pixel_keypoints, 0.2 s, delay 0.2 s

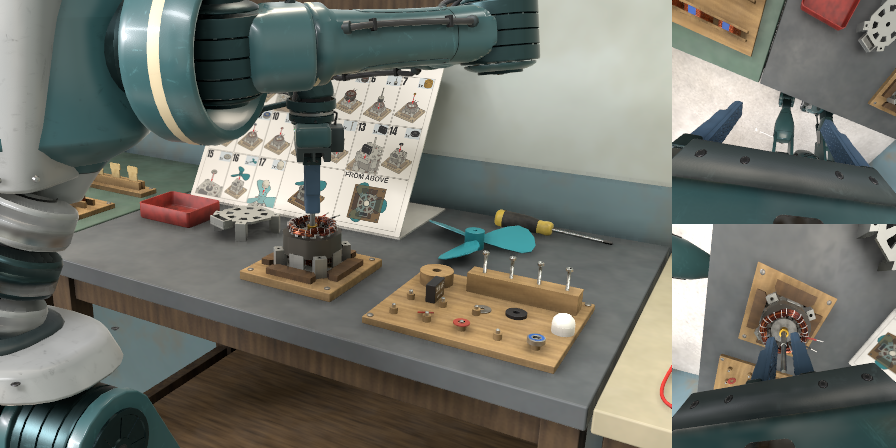R -35 -32 1107, 0 95 32, -9 -32 95, 20. L -418 -189 1142, -1 95 32, 93 12 -33, 110. Base. Camera 435, 1 -95 -32

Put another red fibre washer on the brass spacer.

R482259468484393463480383469 L215190500
